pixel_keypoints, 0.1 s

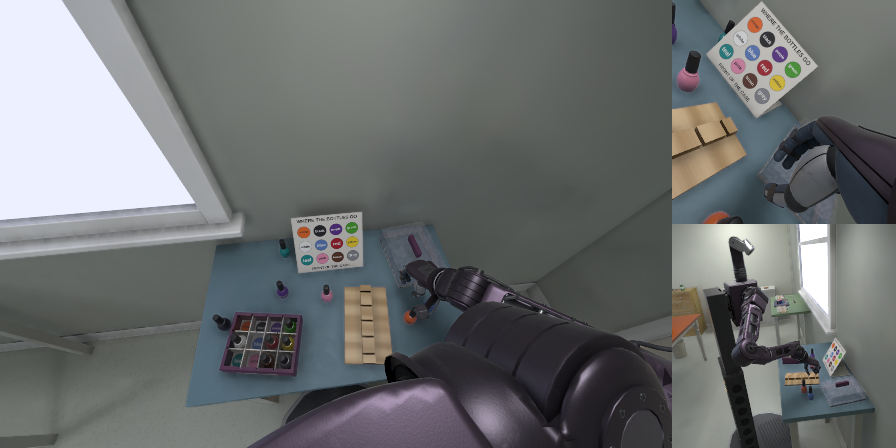R 186 156 642, -1 60 80, -36 -75 56, 23, tips 13 21 104, 20 57 105, 5 58 105, -8 34 55, -18 33 50. Base. Camera 719, 0 -60 -80

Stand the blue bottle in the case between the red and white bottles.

R605565498593613493584584502t500500500i500500500m500500500r500500500l500500500 B500500500
